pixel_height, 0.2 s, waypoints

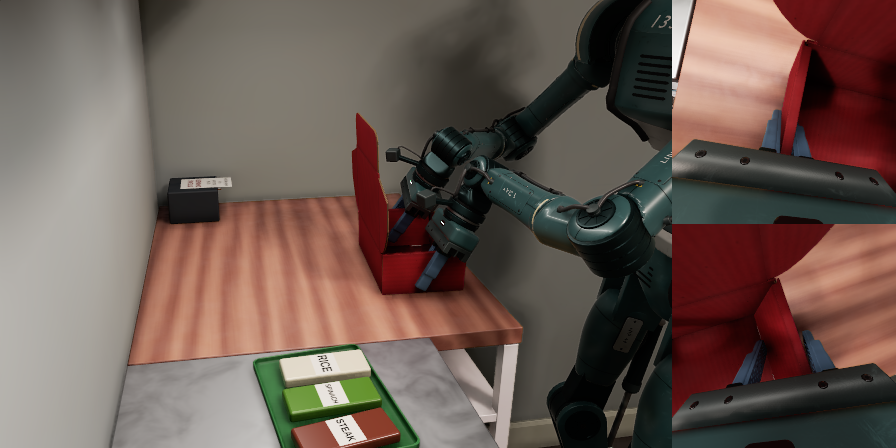R 115 469 1264, -50 85 16, -1 -19 98, 51. L 150 486 1048, -49 87 -7, -14 1 99, 9. Base. Camera 508, 0 34 94, 100 0 0

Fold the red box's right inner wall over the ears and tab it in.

R391228037500500500501 L421284013499500502499 B500500500
